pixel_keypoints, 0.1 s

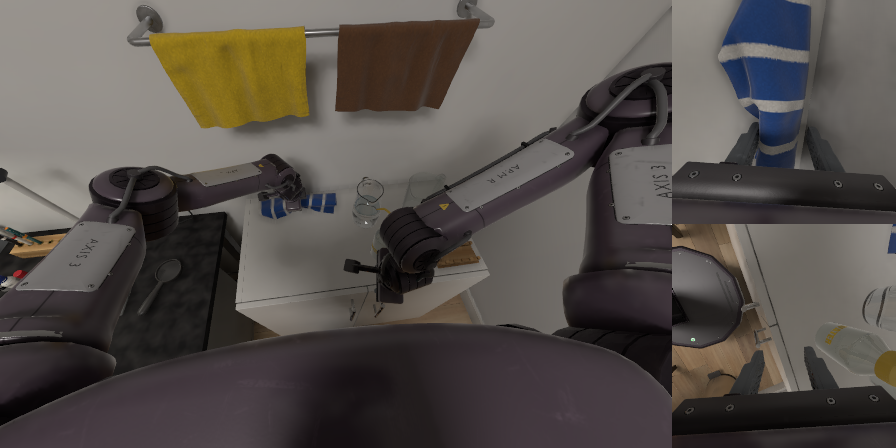R 111 140 572, -3 31 95, 7 -95 31, 48. L -151 -90 839, -7 9 99, -12 -99 8, 56. Base. Camera 1040, 0 -54 -84

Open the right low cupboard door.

R555574500 L455449501458446503460480498 B500500500
